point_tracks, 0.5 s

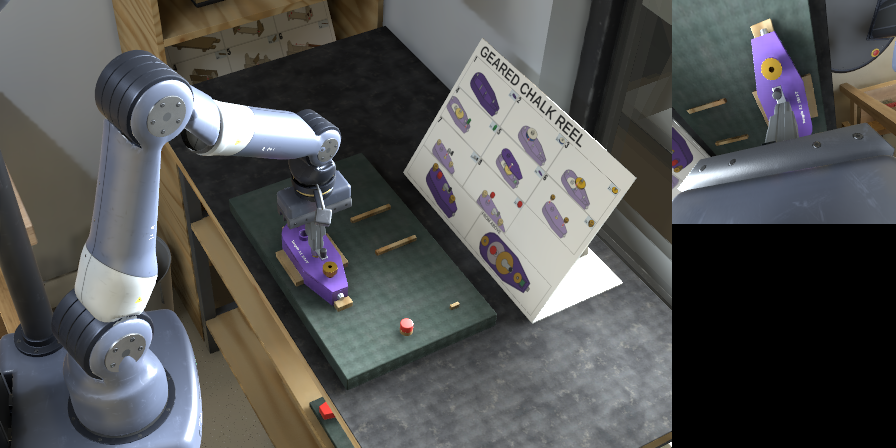R -34 28 1642, 1 71 71, -89 34 -32, 0. Base. Camera 1273, 0 -71 -71
0: (312.8, 187.3, 1.557)
1: (320.1, 238.0, 1.645)
2: (309.4, 242.1, 1.639)
base: (0.000, 0.000, 0.000)

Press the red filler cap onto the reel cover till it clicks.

0: (330.6, 180.8, 1.513)
1: (346.7, 229.5, 1.607)
2: (316.1, 241.2, 1.589)
